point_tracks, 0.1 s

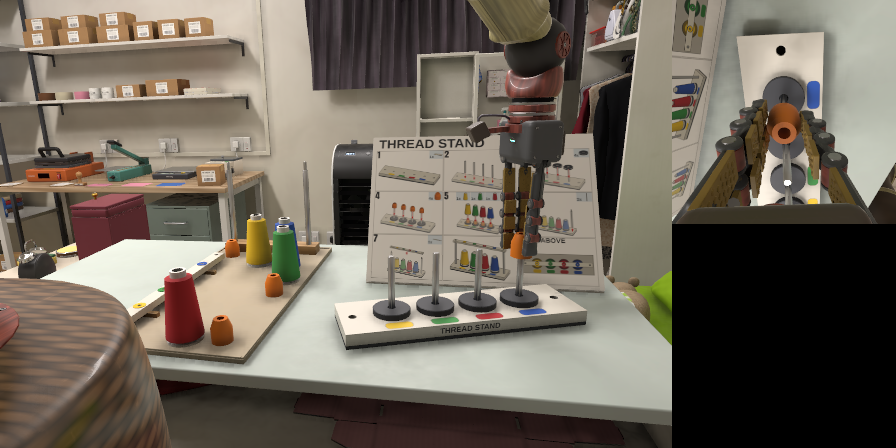R 287 23 732, 3 97 25, 14 24 -96, 30. Base. Camera 1142, -3 -97 -25
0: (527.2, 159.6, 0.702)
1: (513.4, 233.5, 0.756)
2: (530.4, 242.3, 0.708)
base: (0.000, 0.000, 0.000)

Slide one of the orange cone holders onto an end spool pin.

0: (525.6, 180.0, 0.710)
1: (512.8, 252.1, 0.761)
2: (528.0, 261.2, 0.718)
